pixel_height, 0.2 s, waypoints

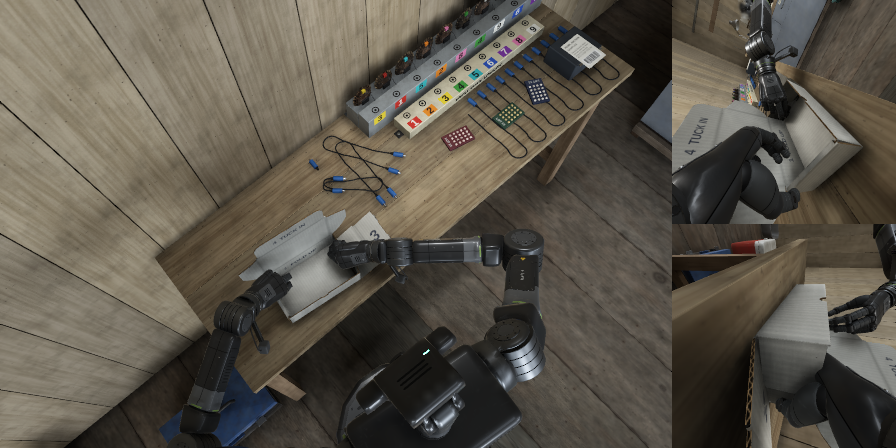R -119 1459 540, -45 59 67, -84 -3 -54, 0, tips 12 39 123, 22 50 125, 7 51 124, -10 43 56, -22 41 51. L -289 1380 395, -23 90 37, -83 1 -55, 44, tips 15 -18 124, 23 -76 125, 6 -76 125, -10 -41 66, -22 -39 60. Base. Camera 1484, -8 92 39, 100 9 0

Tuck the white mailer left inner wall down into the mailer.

R338246020500500499501t508535482i497482491m498485491r500499501l501499500 L272289098501500501499t500499500i500500500m500500500r500500500l500500499 B500500500
